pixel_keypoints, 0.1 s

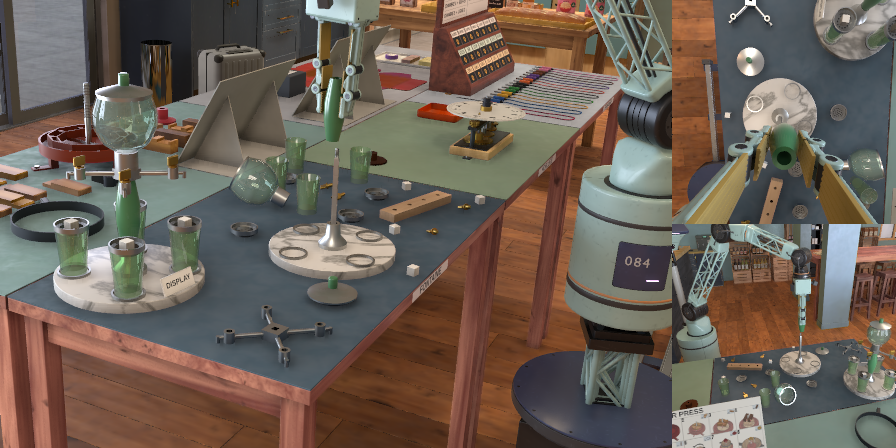R -1 -239 1785, -8 93 35, -81 -27 53, 41. Camera 738, 5 -93 -36

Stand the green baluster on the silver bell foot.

R506228501514324502491316500
